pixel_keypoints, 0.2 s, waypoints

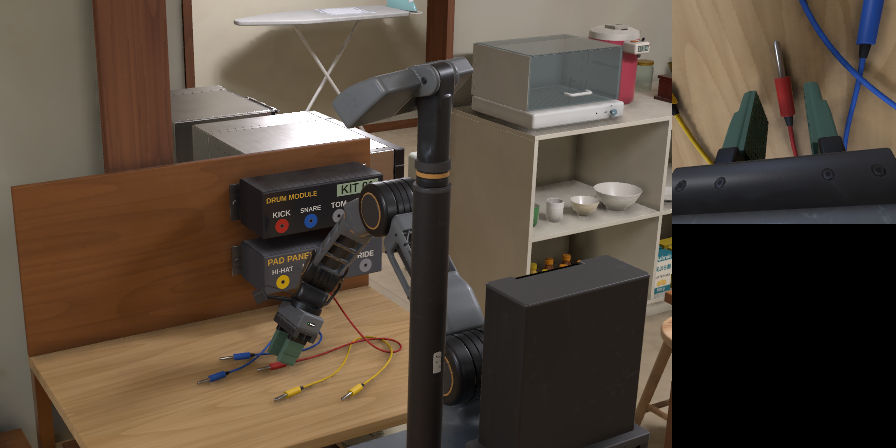R -109 265 2168, -43 90 6, -47 -28 84, 34. Base. Camera 987, 0 -95 -33

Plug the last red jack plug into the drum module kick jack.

R470620502451707501439691501 B500500500
